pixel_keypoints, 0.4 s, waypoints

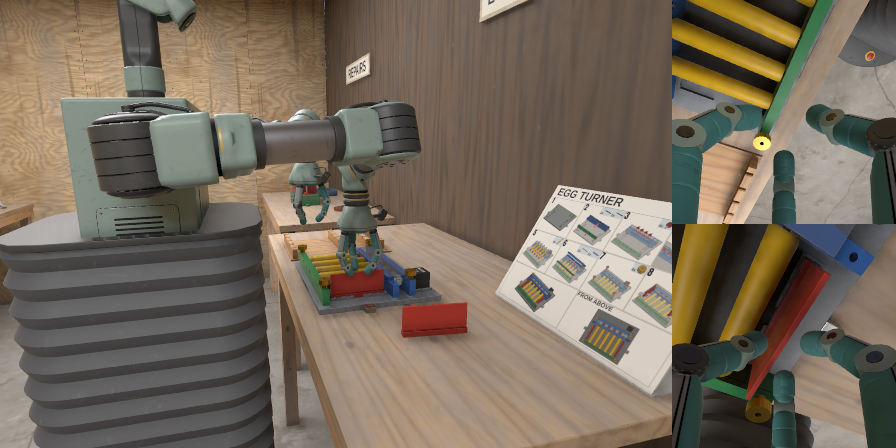R 51 102 979, 3 98 18, 22 17 -96, 30, tips 0 -23 147, 20 12 147, -20 12 147. L -76 -18 1129, 3 98 21, -39 20 -90, 39, tips 0 28 147, 23 -14 147, -24 -14 146. Base. Camera 387, -2 -98 -21

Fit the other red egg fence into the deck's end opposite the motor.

R525472339525555345524565344t500500500i501500500m500500500 L507439390505517385510508401t500500500i500500500m500500500 B500500500
